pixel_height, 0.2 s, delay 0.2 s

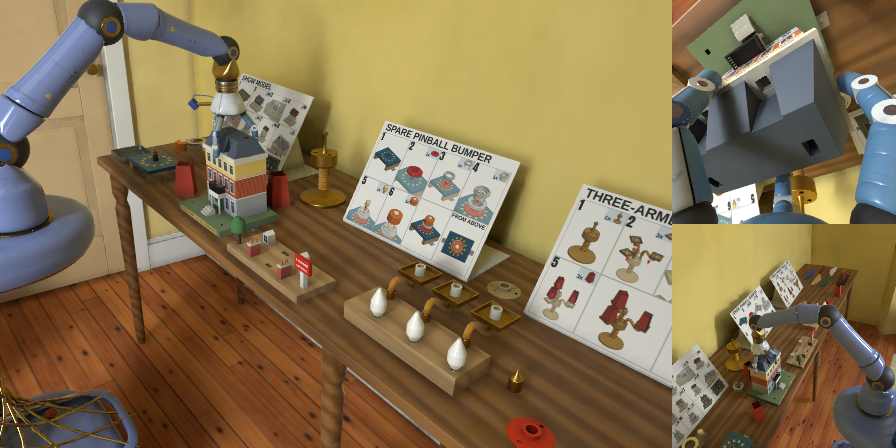R -273 509 1500, 0 100 0, 34 0 94, 118, tips 0 -71 147, 56 30 148, -59 32 147. Base. Camera 701, 2 44 90, 100 -4 0

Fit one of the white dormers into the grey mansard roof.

R229144192500500500518t500493499i509507500m493505500 B500500500
